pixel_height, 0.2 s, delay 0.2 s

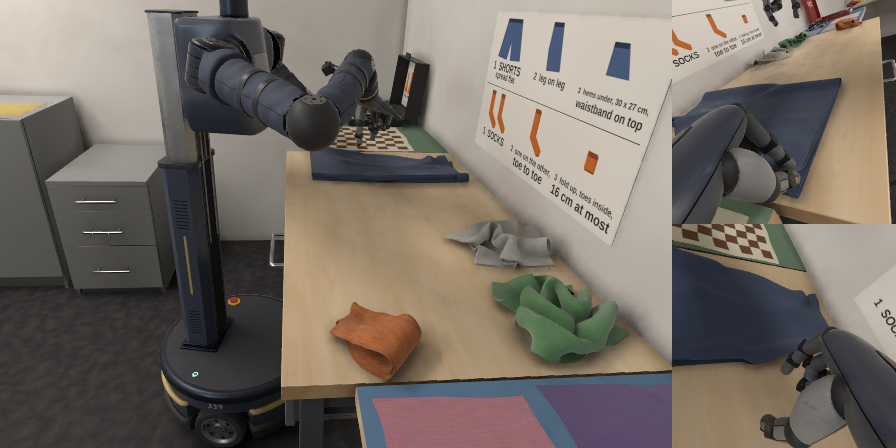R 94 319 1158, -7 100 5, 61 0 80, 30, tips 15 15 125, 15 78 125, 6 43 74, -10 40 66, -21 39 59. L -63 452 1523, -5 86 -51, -61 38 70, 0, tips 15 -37 125, 17 -52 126, 6 -45 63, -10 -43 56, -22 -42 51. Base. Camera 624, 2 45 89, 100 -4 0

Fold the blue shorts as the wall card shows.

R366137305500500500501t500500500m500500500r500500500l501500500 L312145170498500499500t501483494i502514494m500501501r500500500l501501501 B500500500
